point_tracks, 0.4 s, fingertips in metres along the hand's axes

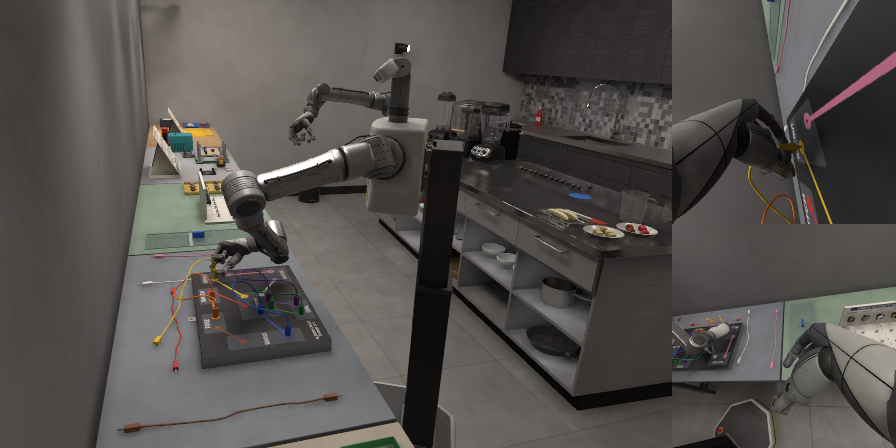R -132 -335 2098, 27 90 -35, -96 28 -1, 14, tips 16 29 122, 18 72 124, 7 47 81, -11 44 71. L -401 160 1663, -58 73 -37, 75 29 -59, 0, tips 18 -41 122, 21 -64 123, 7 -49 67, -11 -47 59. Base. Camera 759, 4 -95 -32
0: (296.3, 118.6, 2.140)
1: (307.2, 141.3, 2.098)
2: (299.3, 143.7, 2.098)
3 thumb: (0.016, 0.029, 0.122)
4 index: (0.018, 0.072, 0.124)
5 middle: (0.007, 0.047, 0.081)
6 ring: (-0.011, 0.044, 0.071)
10: (237.1, 244.4, 1.707)
11: (215.2, 272.5, 1.657)
12: (211.6, 270.4, 1.669)
13 thumb: (0.018, -0.041, 0.122)
14 index: (0.021, -0.064, 0.123)
15 middle: (0.007, -0.049, 0.067)
16 ring: (-0.011, -0.047, 0.059)
base: (0.000, 0.000, 0.000)

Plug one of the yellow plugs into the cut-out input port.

0: (296.2, 118.6, 2.139)
1: (307.2, 141.3, 2.098)
2: (299.2, 143.7, 2.098)
4 index: (0.017, 0.073, 0.124)
6 ring: (-0.011, 0.043, 0.072)
10: (237.1, 244.6, 1.707)
11: (215.3, 272.8, 1.657)
12: (211.6, 270.6, 1.669)
13 thumb: (0.023, -0.070, 0.107)
14 index: (0.025, -0.036, 0.104)
15 middle: (0.007, -0.048, 0.068)
